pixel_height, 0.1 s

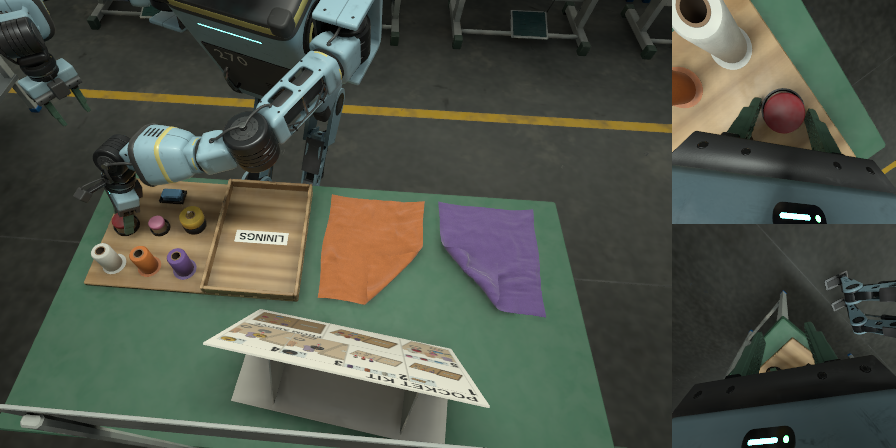R -657 738 780, 1 100 0, 65 0 76, 56. L -531 880 553, -28 94 -20, -59 0 81, 62. Base. Camera 920, 0 85 52, 100 0 0

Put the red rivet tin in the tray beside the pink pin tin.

R073112182500500500500 L123219041 B500500500
